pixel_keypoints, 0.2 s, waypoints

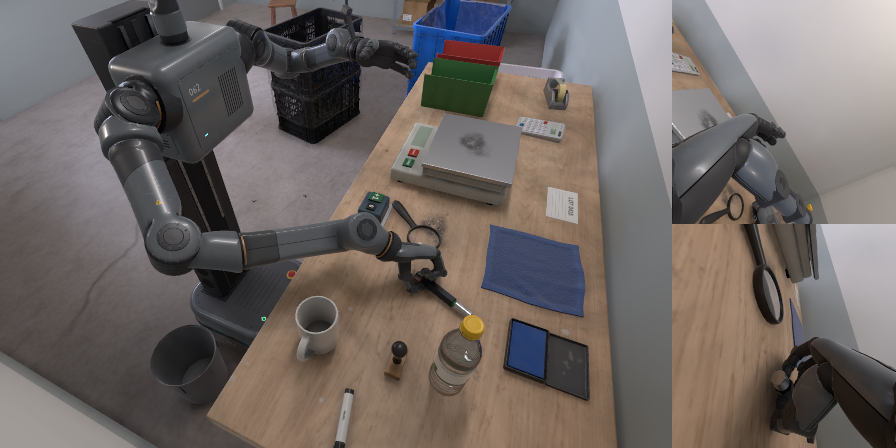R 211 139 807, 40 89 23, 88 -44 19, 12, tips 17 25 108, 25 63 109, 6 44 75, -13 40 67. L 123 -394 849, 2 62 -79, -100 -6 -7, 96, tips 17 13 122, 29 -106 124, 6 -107 125, -18 -107 121. Camera 696, -3 -68 -73

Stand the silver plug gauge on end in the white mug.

R573521500588594501596587499t502518493i499484490m500500497r500500497 L545234500
